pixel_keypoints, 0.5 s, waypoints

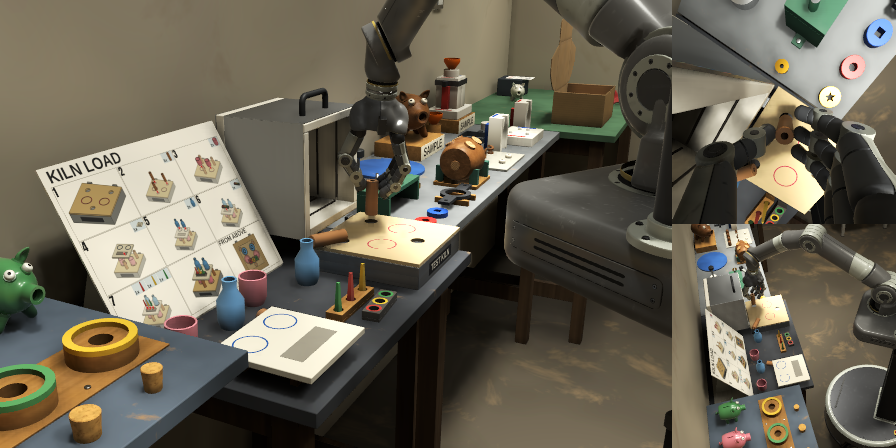R 72 -85 1479, -7 89 45, 100 4 8, 22, tips 0 -23 175, 30 22 178, 0 23 178, -30 22 178. Base. Camera 534, 0 -95 -32

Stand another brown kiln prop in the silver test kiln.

R541353500526437500543438500t500501500i500501500m500498499r500501500 B500500500
